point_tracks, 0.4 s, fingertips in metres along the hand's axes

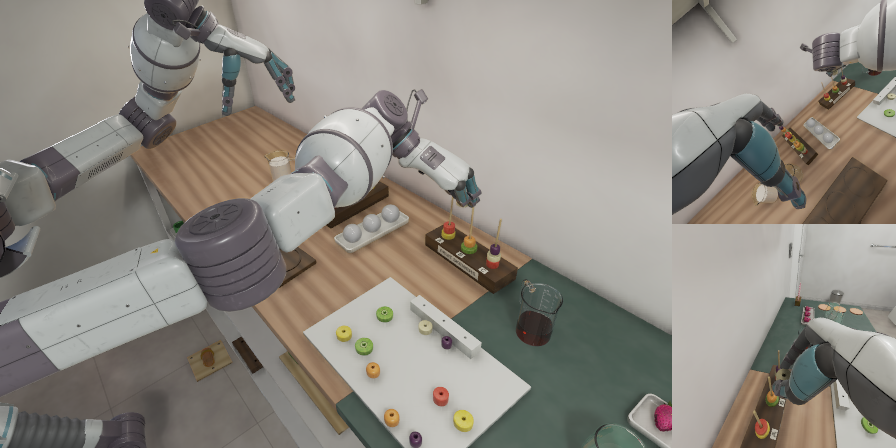R 272 -57 951, 49 51 71, 54 47 -70, 11, tips 23 36 153, 23 78 154, 9 56 78. L -174 -275 991, 11 79 60, -94 28 -19, 119, tips 21 14 152, 30 -130 154, 6 -130 154. Base. Camera 756, -11 -79 -60
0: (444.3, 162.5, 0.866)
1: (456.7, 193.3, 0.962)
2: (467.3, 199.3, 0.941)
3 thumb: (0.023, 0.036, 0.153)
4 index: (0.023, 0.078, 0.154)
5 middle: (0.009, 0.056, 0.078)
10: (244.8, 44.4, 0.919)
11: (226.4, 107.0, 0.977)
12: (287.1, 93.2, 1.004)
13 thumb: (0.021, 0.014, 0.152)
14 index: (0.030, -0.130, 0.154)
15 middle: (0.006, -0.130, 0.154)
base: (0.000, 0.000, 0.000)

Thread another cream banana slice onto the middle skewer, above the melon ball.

0: (447.0, 162.2, 0.869)
1: (460.9, 193.9, 0.961)
2: (467.8, 197.9, 0.947)
3 thumb: (0.025, 0.047, 0.151)
4 index: (0.025, 0.068, 0.152)
10: (244.7, 44.4, 0.918)
11: (226.3, 107.0, 0.977)
12: (287.1, 93.2, 1.004)
